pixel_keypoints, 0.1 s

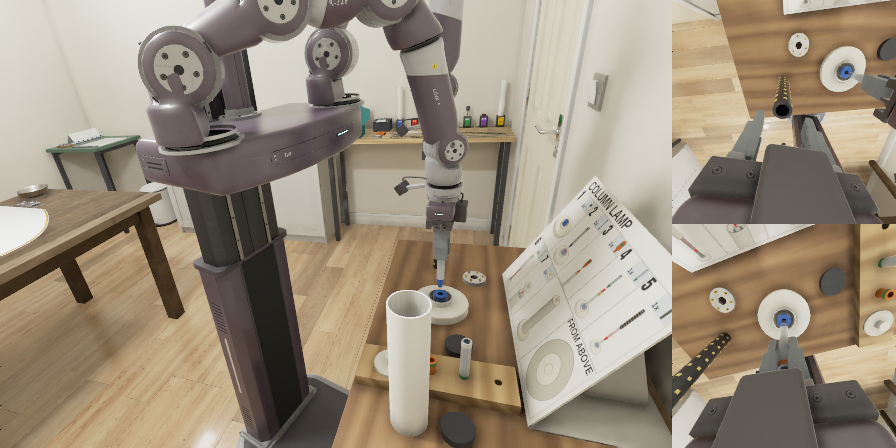R 222 57 760, 9 90 43, -40 43 -81, 15. L 247 -94 872, 8 90 43, -56 40 -73, 54. Base. Camera 547, -9 -90 -43

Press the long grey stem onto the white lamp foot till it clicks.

R605469506605544498603551514 L602367500595448500605434500 B500500500
